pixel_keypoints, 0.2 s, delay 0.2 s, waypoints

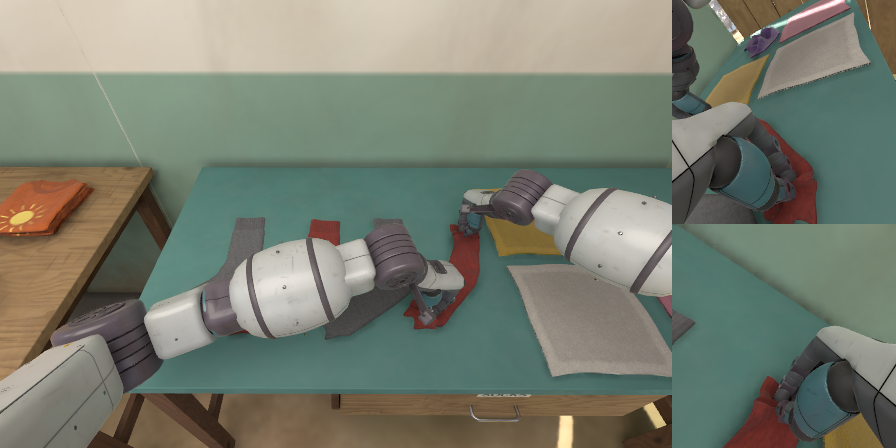R 346 19 875, 0 69 72, 7 -72 69, 0, tips 20 56 149, 28 71 154, 6 63 151. L 205 182 713, 0 70 72, -89 34 -32, 0, tips 20 -50 154, 29 -66 155, 4 -61 155. Base. Head 0 46. Camera 1458, 0 -70 -71

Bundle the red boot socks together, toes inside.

R647447476632504478631496479t505520491i501481492m500498499 L608563478591618480599612481t504466485i499522490m503511494 B500500500
